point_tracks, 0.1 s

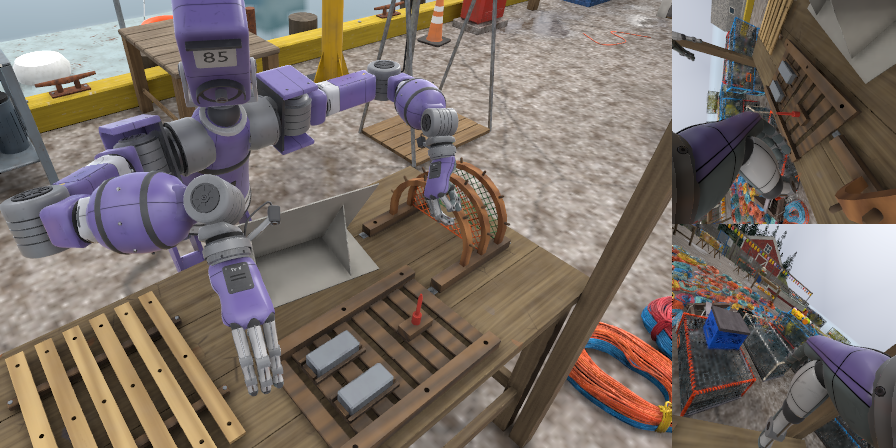R -104 181 680, 6 90 42, 38 37 -85, 96, tips 15 -12 123, 21 106 124, 4 106 125, -13 107 122. L 284 -26 1189, 55 76 35, 59 -65 48, 35, tips 15 -22 124, 24 -72 126, 6 -72 125, -10 -40 66. Base. Camera 962, 2 -77 -64
0: (249.4, 279.2, 0.630)
1: (251.2, 329.6, 0.729)
2: (272.2, 379.2, 0.631)
3: (0.015, -0.012, 0.123)
4: (0.021, 0.106, 0.124)
5: (0.004, 0.106, 0.125)
6: (-0.013, 0.107, 0.122)
10: (427.3, 173.6, 1.147)
11: (456.5, 205.3, 1.202)
12: (445.9, 219.7, 1.175)
13: (0.015, -0.022, 0.124)
14: (0.024, -0.072, 0.126)
15: (0.006, -0.072, 0.125)
16: (-0.010, -0.040, 0.066)
base: (0.000, 0.000, 0.000)

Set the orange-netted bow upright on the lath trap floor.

0: (249.6, 278.9, 0.630)
1: (251.3, 329.4, 0.729)
2: (272.3, 379.0, 0.631)
10: (433.4, 154.8, 1.180)
11: (460.1, 188.9, 1.233)
12: (449.0, 201.5, 1.206)
14: (0.023, -0.072, 0.125)
15: (0.007, -0.071, 0.126)
